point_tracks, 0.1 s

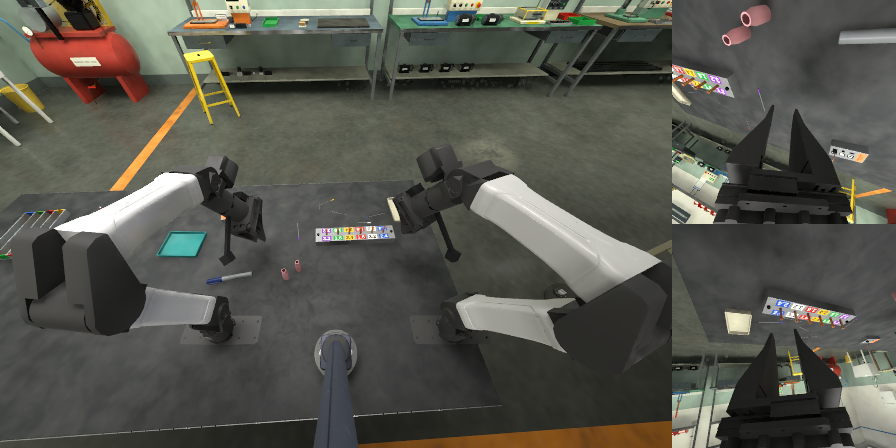R 199 14 617, -29 22 93, -81 46 -36, 26. L -223 43 647, 33 37 87, -94 9 32, 26. Head 0 52. Camera 638, 0 -62 -79
0: (438.8, 217.6, 0.505)
1: (413.1, 224.3, 0.625)
2: (401.4, 232.1, 0.609)
10: (226.5, 222.6, 0.542)
11: (251.1, 238.5, 0.654)
12: (264.4, 237.4, 0.639)
head: (-0.001, 0.908)

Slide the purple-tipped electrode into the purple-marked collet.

0: (438.9, 217.7, 0.505)
1: (413.0, 224.3, 0.626)
2: (401.4, 232.2, 0.609)
10: (232.5, 220.6, 0.539)
11: (256.2, 235.4, 0.653)
12: (269.3, 236.3, 0.636)
head: (-0.001, 0.906)
